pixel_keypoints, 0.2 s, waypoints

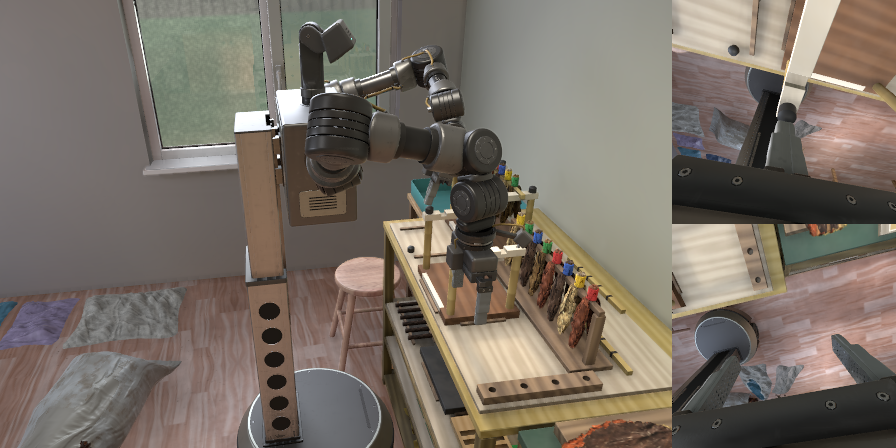R 250 141 1013, 3 89 46, 14 45 -88, 110. L 270 -69 1568, -26 88 40, 15 45 -88, 0. Camera 931, -3 -89 -46

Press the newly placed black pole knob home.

R636527500 L605408500592465500590461500
